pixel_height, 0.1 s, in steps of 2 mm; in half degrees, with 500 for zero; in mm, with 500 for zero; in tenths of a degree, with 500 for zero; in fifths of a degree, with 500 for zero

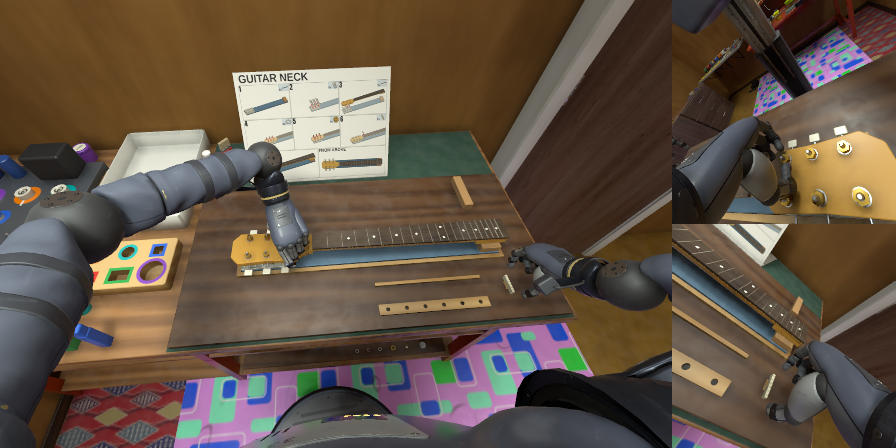R 407 587 278, 0 100 0, -7 0 100, 36, tips 15 11 125, 15 82 126, 6 43 74, -10 40 66, -22 39 60. L -116 586 337, 1 100 -3, -40 3 92, 9, tips 18 -30 107, 17 -65 108, 7 -44 73, -10 -41 63, -22 -40 57. Base. Head -9 54. Camera 1493, 0 81 59, 100 0 0

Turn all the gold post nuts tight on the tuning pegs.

R518277453500500500501t500500500i500500500m500500500r500500500l500500500 L282252458500489500499t500500500i500501500m500500500r500501502l500500501 B500500500
